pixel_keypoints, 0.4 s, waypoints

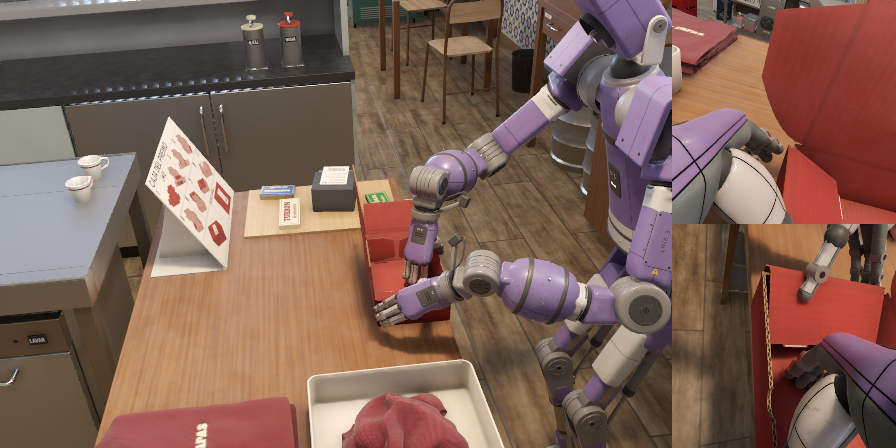R 223 109 1547, 26 59 76, -45 77 -45, 96, tips 16 -11 123, 21 106 124, 3 105 127, -13 107 121. L 143 165 1412, -19 23 95, 89 -37 27, 96, tips 11 20 119, 21 -106 124, 4 -106 125, -12 -107 122. Base. Camera 1764, -6 -86 -52

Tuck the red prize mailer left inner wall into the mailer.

R579528502597540502578600503t499503500i500500500m498506498 L577605501581603501537632501t495486504m500500500 B500500500
